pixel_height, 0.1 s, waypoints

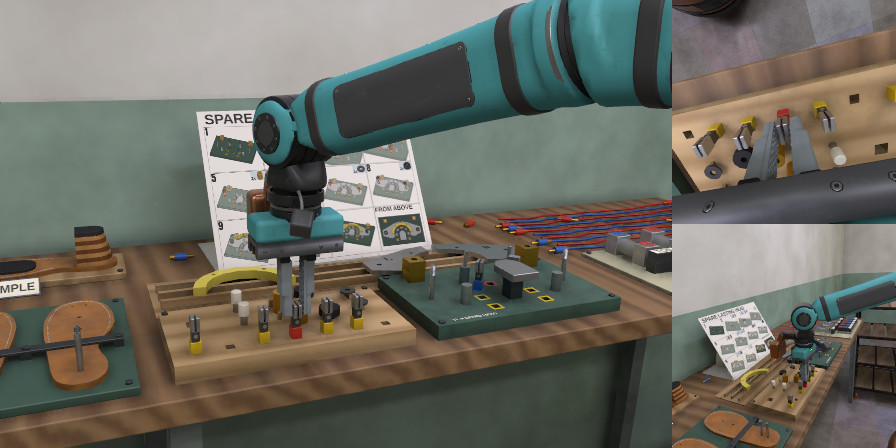R -46 333 778, 0 100 0, -93 0 -36, 14. Base. Camera 379, 0 28 96, 100 -2 0

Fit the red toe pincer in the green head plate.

R295303046500501500486 B500499501
